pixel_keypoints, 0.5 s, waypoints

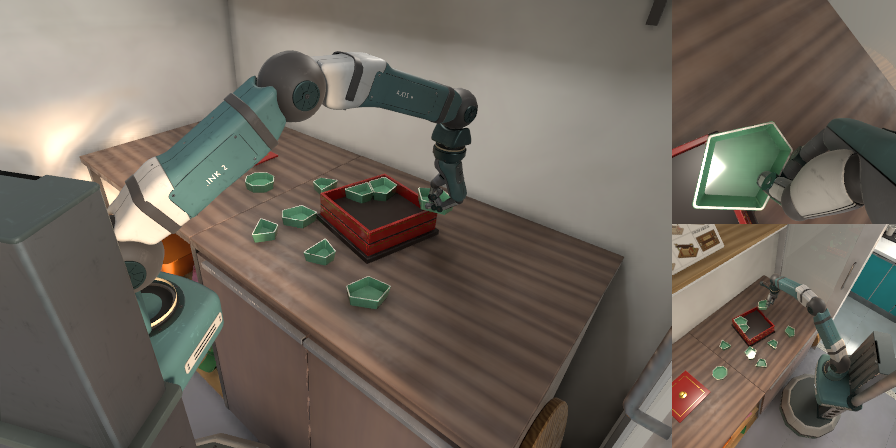R 207 -44 975, -51 47 72, 65 76 -3, 0, tips 33 52 119, 20 50 122, 5 40 64. Base. Camera 640, 1 -83 -56

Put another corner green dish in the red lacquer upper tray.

R567399575529446544535454549t493510495i500493497m500500500 B500500500
